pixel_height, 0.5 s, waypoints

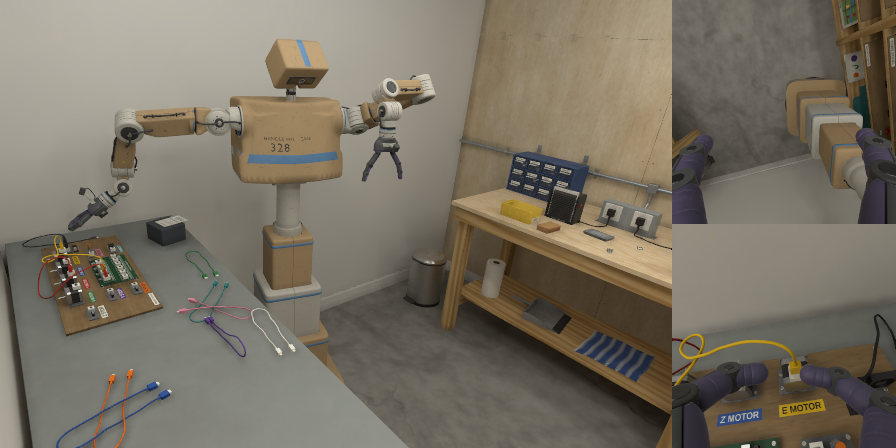R -923 670 1437, -69 55 -48, -48 15 86, 25, tips 0 -21 130, 0 21 131. L 199 437 1539, 0 100 0, -92 0 -38, 126, tips 0 75 146, 0 -74 147. Base. Camera 814, 2 38 92, 100 -6 0

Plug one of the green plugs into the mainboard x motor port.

R094227162481534444501t500500500i500500500 L382176377 B500500500
